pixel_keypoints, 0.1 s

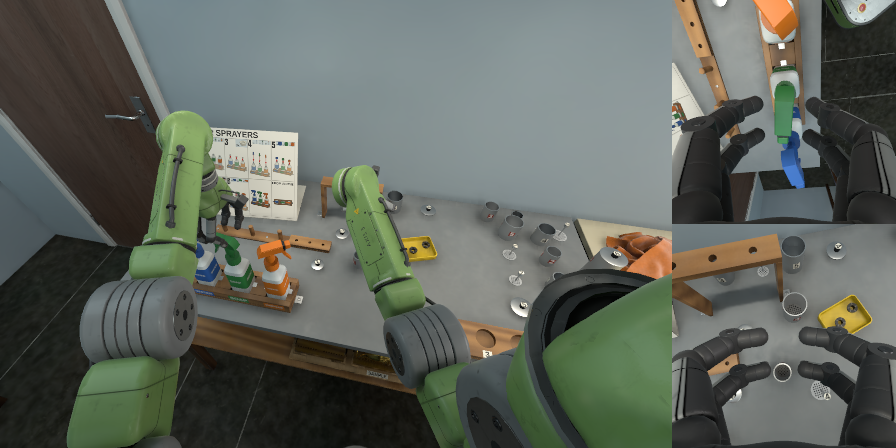R 94 -33 847, 22 16 96, 92 28 -26, 25, tips 18 -21 131, 18 21 131, -18 21 131, -18 -21 131. L -262 17 715, -1 66 75, -35 70 -62, 40, tips 19 28 147, 18 -28 147, -18 -28 147, -18 28 146. Base. Head -22 48. Camera 809, 0 -67 -74

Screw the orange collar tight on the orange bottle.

R527466501524477502542485500t500500500i500500500m500500500r500500500 L377448484382517492402497478i500500500m500500500r500501500 B500500500
